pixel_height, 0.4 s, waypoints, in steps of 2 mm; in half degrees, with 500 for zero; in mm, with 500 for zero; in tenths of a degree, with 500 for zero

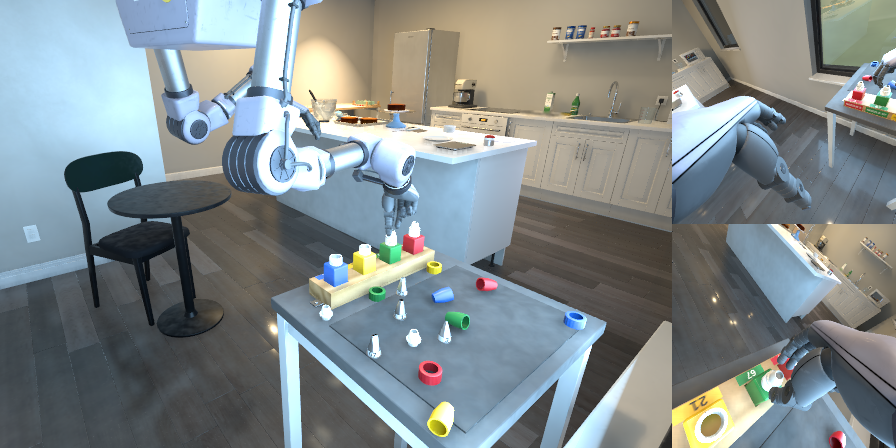R 141 362 907, -3 100 3, 36 -2 93, 35, tips 14 21 125, 23 72 125, 5 72 125, -11 40 66, -27 38 59. L -117 201 1298, 9 95 -31, -98 3 -19, 96, tips 15 12 123, 26 -105 124, 5 -106 125, -16 -106 122, -40 -102 103. Base. Camera 1347, 0 37 93, 100 -1 0

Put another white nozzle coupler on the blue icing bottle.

R371230500499456500501t500501500i500500500m500500500r500500499l500500500 L299136573 B500500500
